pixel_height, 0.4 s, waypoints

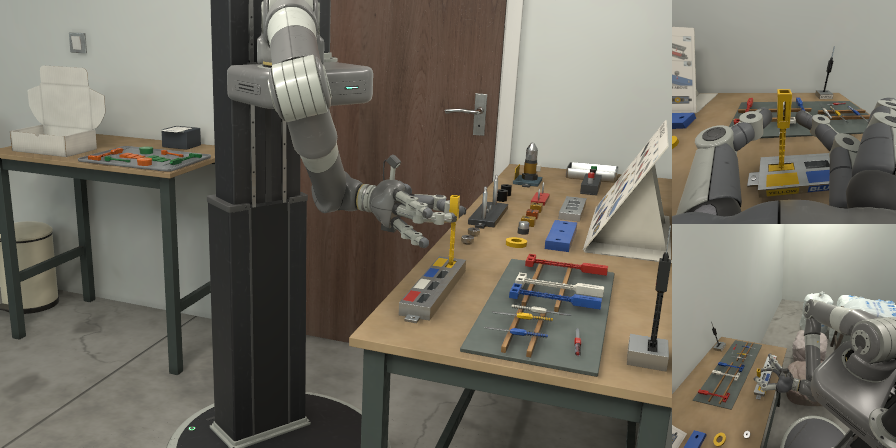R 244 429 1534, 88 4 -47, -47 1 -88, 32, tips 0 -29 176, 30 120 162, 0 26 178, -30 122 160. Base. Camera 556, 0 28 96, 100 -2 0

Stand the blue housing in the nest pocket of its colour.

R450212129500500500501t500500500i500504496m500500500r500503498 B500500500
